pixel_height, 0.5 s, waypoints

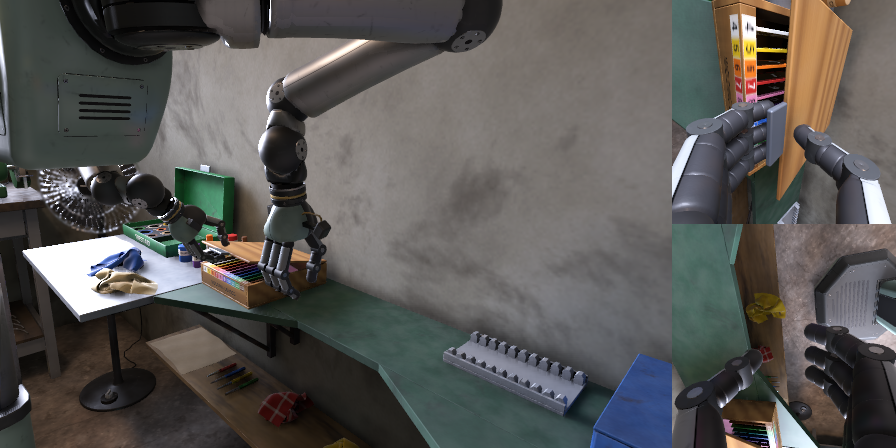R -60 280 714, 10 99 10, -70 14 -70, 39, tips 0 -30 145, 23 27 147, 0 27 147, -23 27 146. L -288 323 1037, 52 69 50, 49 -72 48, 19, tips 0 18 145, 23 -18 147, 0 -18 147, -23 -18 147. Base. Camera 454, 1 24 97, 100 -2 0

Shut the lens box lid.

R298279174500500500499t500500500i500501500m500500500r500500500 L218251121501500499499t500500500i500500500m500501501r500501500 B500500500
